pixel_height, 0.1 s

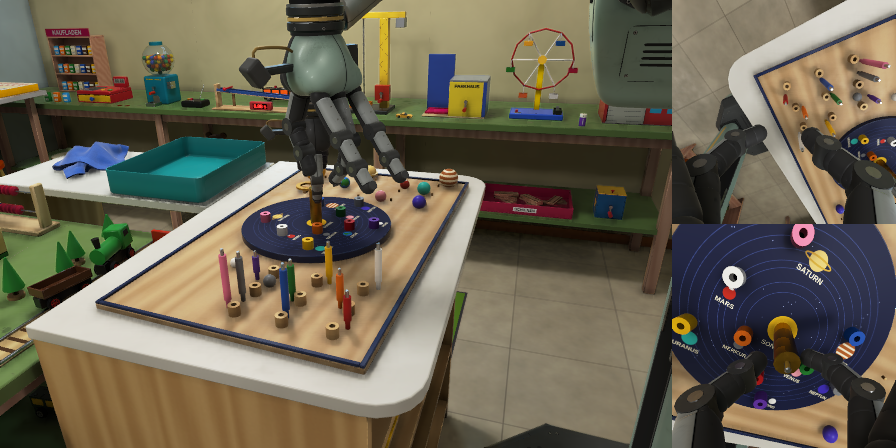R -49 340 960, 0 100 6, -11 -6 99, 29, tips 0 -24 145, 23 102 129, 0 23 146, -23 102 129. L -21 180 585, 0 100 1, -65 0 76, 30, tips 0 25 145, 23 -101 131, 0 -23 147, -23 -101 131. Base. Camera 435, -1 40 92, 100 3 0

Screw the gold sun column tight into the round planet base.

R315188096499458500499t500500500i500500501m500500500r500500501 L321166255500500500501t500500500i500498498m500500500r500498498 B500500500
